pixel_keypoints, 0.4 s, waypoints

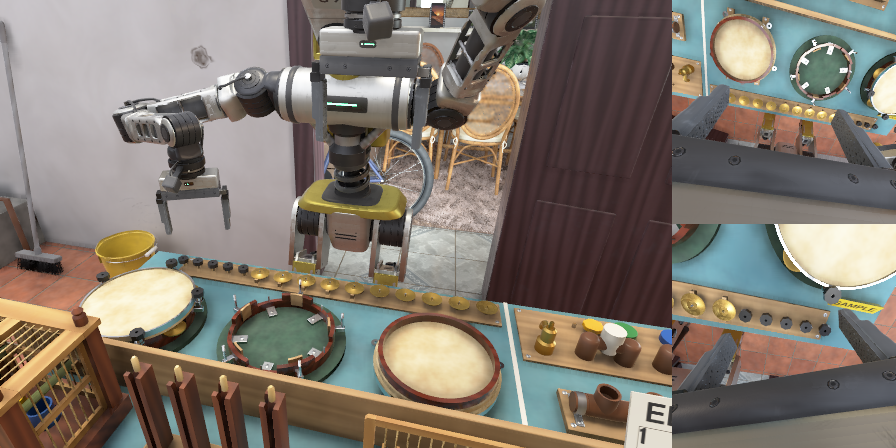R -295 3 896, 0 87 49, -98 9 -16, 110. L 40 -113 525, 0 88 48, -97 -12 21, 110. Base. Camera 1398, 0 -88 -48

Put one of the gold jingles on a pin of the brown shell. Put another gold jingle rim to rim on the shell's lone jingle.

R363429510396502509346509509 L536229536485376520579383545 B500500500
